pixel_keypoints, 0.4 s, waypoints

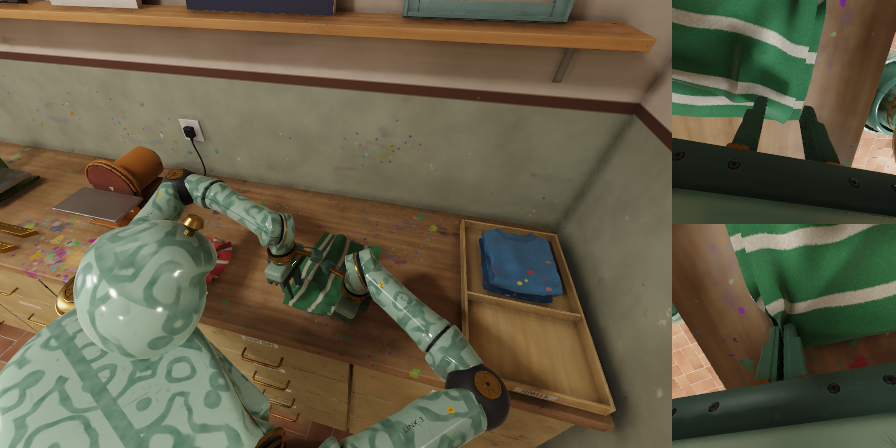R 22 233 807, -17 66 73, 41 -63 66, 3. L -112 171 830, 11 76 64, -42 62 -67, 36. Base. Camera 738, -1 -73 -68

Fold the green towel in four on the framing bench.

R517598502507636505509629498 L450548504453606505463582504 B500500500
